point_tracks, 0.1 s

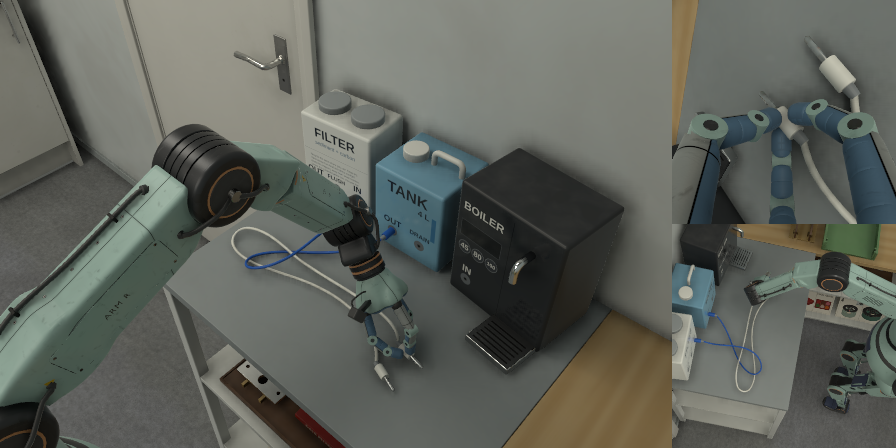R 123 218 1090, 42 89 16, -45 6 89, 10, tips 0 -11 144, 13 5 145, -13 5 145. Camera 943, -4 -73 -68
0: (376.6, 287.0, 1.072)
1: (409.2, 347.5, 1.077)
2: (399.9, 345.5, 1.103)
3: (0.000, -0.011, 0.144)
4: (0.013, 0.005, 0.145)
5: (-0.013, 0.005, 0.145)

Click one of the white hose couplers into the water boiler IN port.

0: (376.7, 278.9, 1.057)
1: (408.1, 340.0, 1.067)
2: (401.8, 338.7, 1.085)
3: (0.000, -0.006, 0.142)
4: (-0.002, 0.000, 0.136)
5: (0.003, -0.001, 0.136)
